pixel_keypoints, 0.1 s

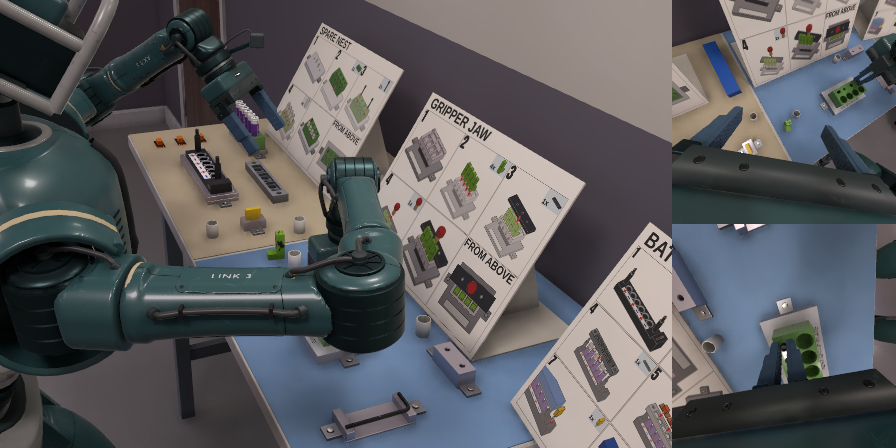R 17 125 1121, -3 88 47, -94 14 -31, 9. L -122 -154 1307, 57 79 21, -29 44 -85, 110. Base. Camera 692, 3 -89 -46

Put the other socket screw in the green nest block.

R513519500523621501498629498 L386277500414384500442346500 B500500500
